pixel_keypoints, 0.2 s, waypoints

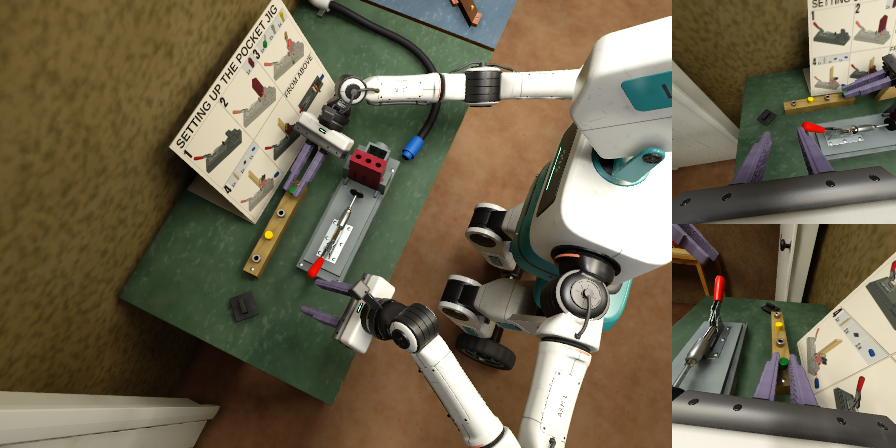R -99 -83 1230, -50 83 25, -81 -55 19, 18. L -40 145 1034, -63 -7 77, 45 -84 29, 48. Base. Camera 2015, 0 -32 -95

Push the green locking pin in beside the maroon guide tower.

R482379500460449501454442499 L519627500 B500500500
